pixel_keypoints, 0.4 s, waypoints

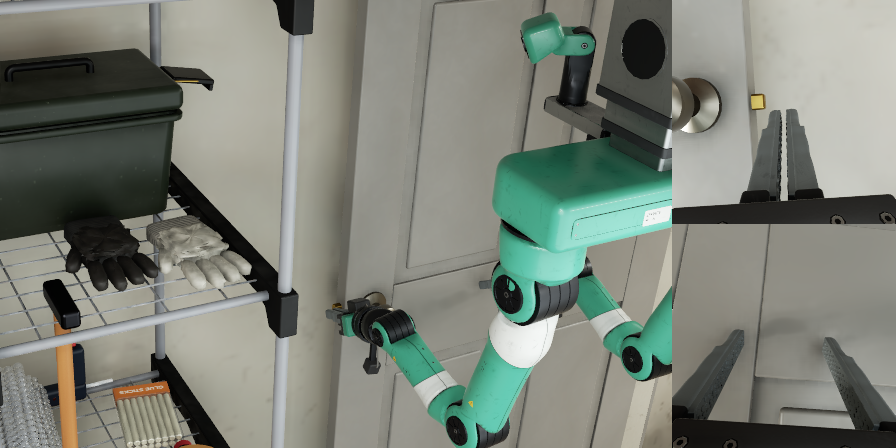R 359 123 2290, -44 13 89, -87 17 -46, 80. L -3 177 2083, -43 -5 90, -89 17 -42, 4. Camera 2083, 6 -89 -45

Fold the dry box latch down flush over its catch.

R696576500681576500644590500 L514645478480605474488602473
